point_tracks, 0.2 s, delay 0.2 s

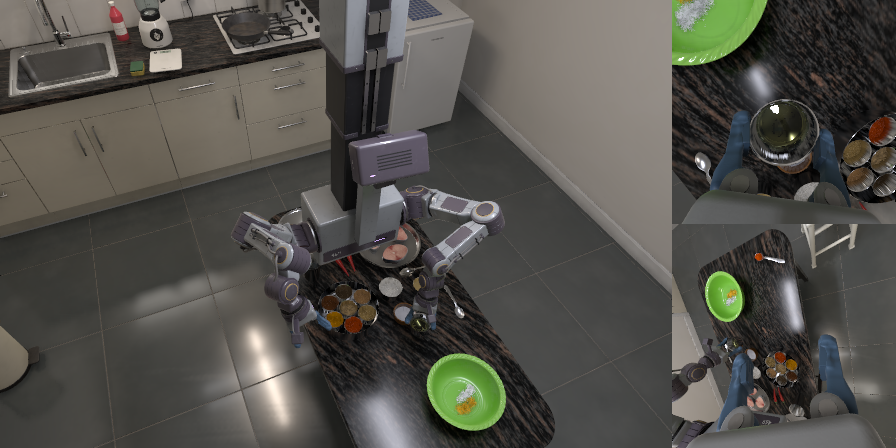R -60 273 1173, 35 72 60, -87 49 -7, 72. L 275 319 1531, -9 84 54, -97 -20 16, 69. Base. Camera 2305, 1 -66 -76
0: (291.3, 303.0, 1.101)
1: (327.0, 323.5, 1.177)
2: (294.7, 342.0, 1.170)
10: (426.7, 293.2, 1.466)
11: (406.1, 318.1, 1.538)
12: (433.3, 324.6, 1.523)
base: (0.000, 0.000, 0.000)

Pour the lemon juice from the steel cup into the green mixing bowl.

0: (291.3, 303.0, 1.101)
1: (327.1, 323.5, 1.176)
2: (294.8, 342.0, 1.170)
10: (447.8, 308.9, 1.440)
11: (426.8, 338.1, 1.491)
12: (451.8, 344.4, 1.478)
